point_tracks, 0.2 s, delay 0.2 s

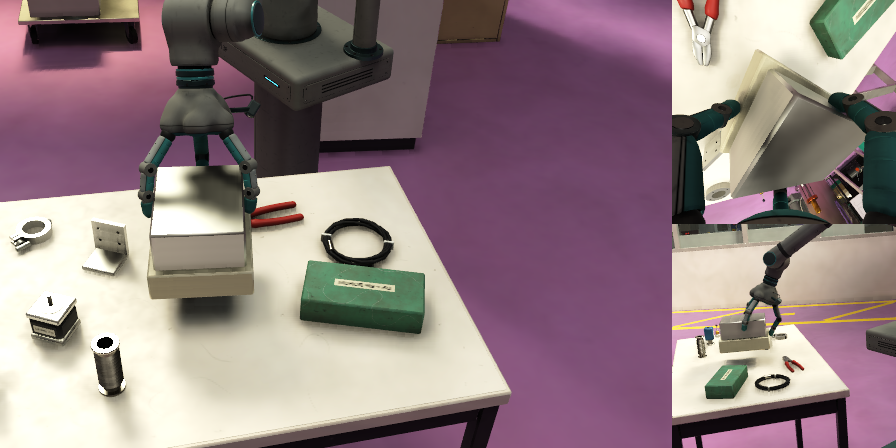R -218 -39 1273, 1 98 22, 12 22 -97, 143, tips 0 -77 180, 74 34 180, -78 36 180. Camera 935, 7 -78 -62
0: (196.8, 124.6, 1.247)
1: (202.8, 189.9, 1.353)
2: (198.4, 208.8, 1.194)
3: (0.000, -0.077, 0.180)
4: (0.074, 0.034, 0.180)
5: (-0.078, 0.036, 0.180)

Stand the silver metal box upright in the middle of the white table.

0: (191.5, 138.6, 1.254)
1: (198.4, 204.5, 1.351)
2: (178.3, 221.0, 1.205)
3: (0.000, -0.053, 0.179)
4: (0.032, 0.020, 0.176)
5: (-0.035, 0.020, 0.178)
